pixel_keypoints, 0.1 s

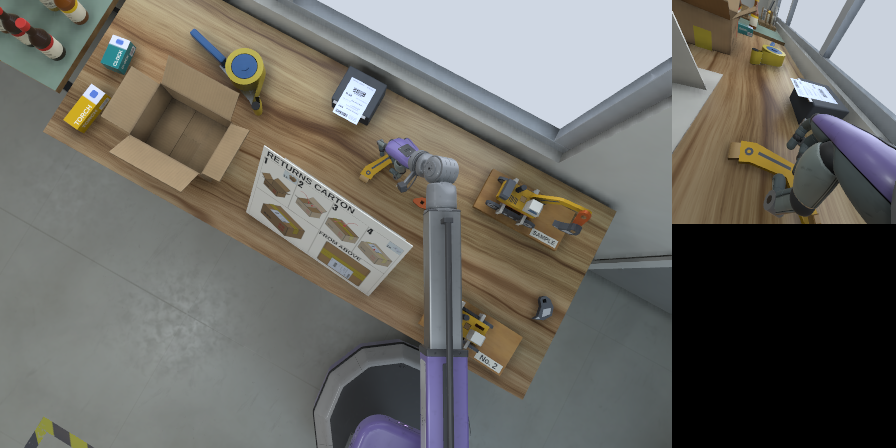R 142 -170 1405, -22 24 95, -50 -86 10, 20, tips 17 21 105, 17 75 105, 6 36 86, -9 31 78, -18 32 70. Base. Camera 1416, 1 -10 -99

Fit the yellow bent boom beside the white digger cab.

R559380513551416511541396512t500500500i500500500m500500501r501500500l501500500
